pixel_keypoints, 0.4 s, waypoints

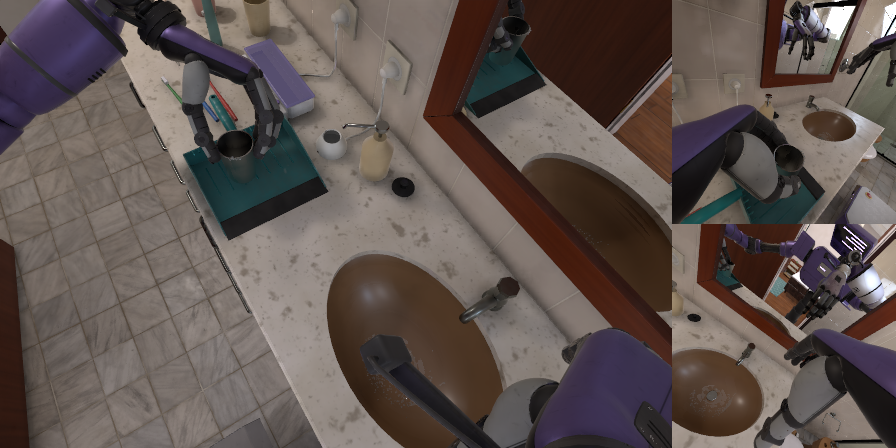R 205 205 456, -4 47 88, 85 -44 27, 168, tips 26 -19 216, 37 182 218, 7 183 219, -22 184 213, -49 181 180. L -198 -150 823, 9 95 29, -99 12 -12, 61, tips 27 -38 218, 36 -126 220, 7 -125 219, -22 -121 213, -48 -124 191. Camera 780, 4 -47 -88

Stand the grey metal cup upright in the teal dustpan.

R744758500i500500500m500500500r500500500l500500500 L394311538387403536419399533t501484497i499512498m500503499l500500500
